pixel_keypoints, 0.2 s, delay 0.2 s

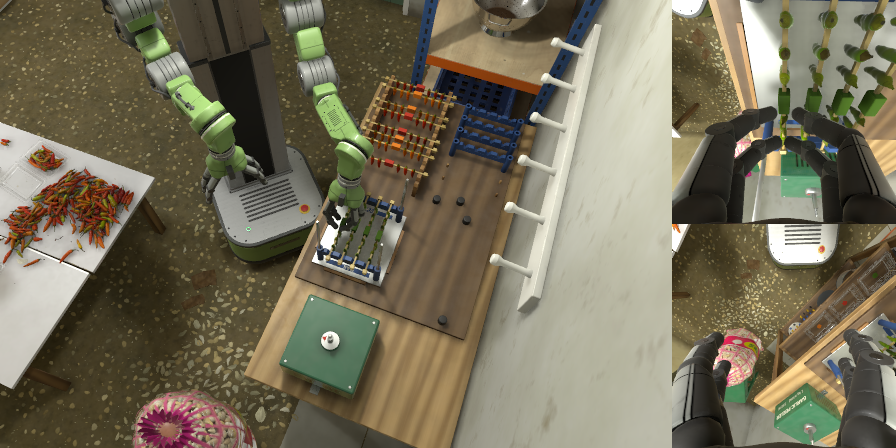R -261 -101 1310, 0 46 89, 92 -34 17, 126, tips 18 -74 147, 18 74 147, -18 74 147, -18 -74 147. L 15 -4 1416, -12 70 71, 93 34 -18, 15, tips 18 16 146, 18 -15 146, -18 -9 144, -18 8 144. Base. Camera 1373, -1 -46 -89

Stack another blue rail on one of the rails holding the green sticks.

R389401500371454500425427500 L520417439519470447507457451t500501501i500499500m500494502r500508503 B500500500
